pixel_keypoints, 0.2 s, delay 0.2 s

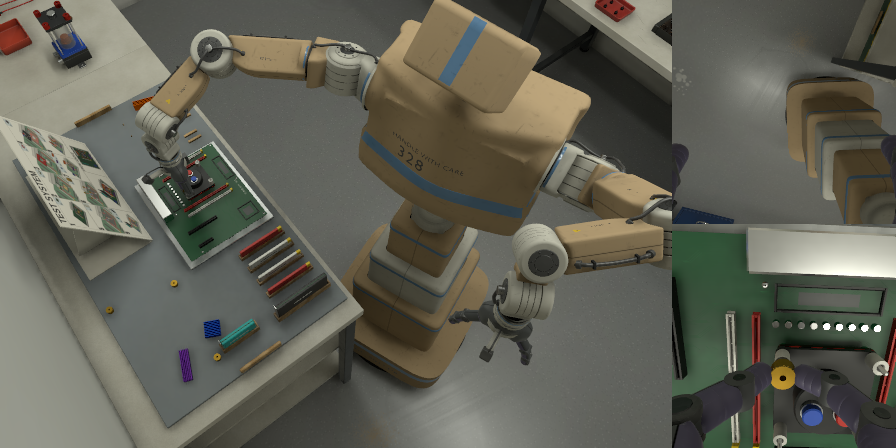R -415 -96 1521, 1 47 88, -60 -70 38, 12, tips 0 -15 146, 0 13 146. L 291 218 1046, 1 47 88, -84 -47 25, 126, tips 0 75 146, 0 -74 147. Base. Camera 1388, 0 -47 -88

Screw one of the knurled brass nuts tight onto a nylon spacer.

R339413505352453506349446503t500508497i500489496 L668640500617640500687700500 B500500500
